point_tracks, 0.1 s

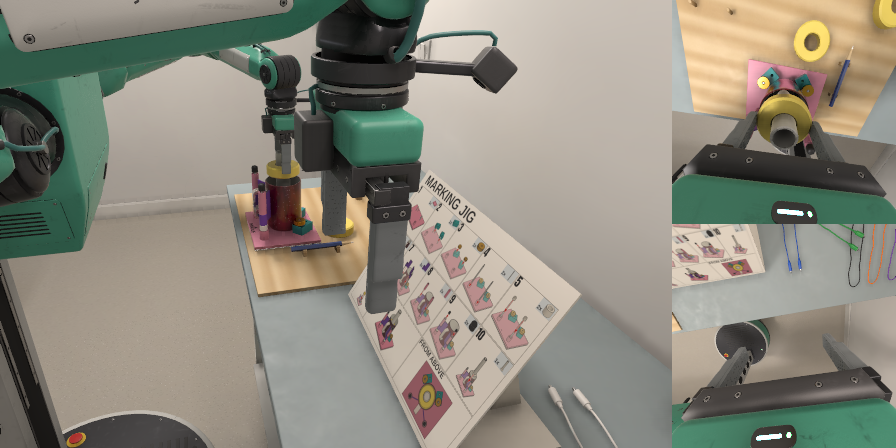R 15 23 392, -2 90 44, 27 43 -86, 110. L -127 -147 1170, -2 90 44, 27 43 -86, 78. Base. Camera 579, 2 -90 -44
0: (360.4, 101.4, 0.339)
1: (331.7, 217.7, 0.448)
2: (382.6, 297.9, 0.336)
10: (280.5, 111.5, 1.116)
11: (285.7, 168.4, 1.127)
12: (278.5, 155.1, 1.212)
base: (0.000, 0.000, 0.000)

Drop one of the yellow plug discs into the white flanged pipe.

0: (360.1, 101.6, 0.339)
1: (331.6, 217.9, 0.448)
2: (382.5, 298.1, 0.336)
10: (280.6, 120.0, 1.125)
11: (285.5, 175.8, 1.140)
12: (279.1, 163.3, 1.217)
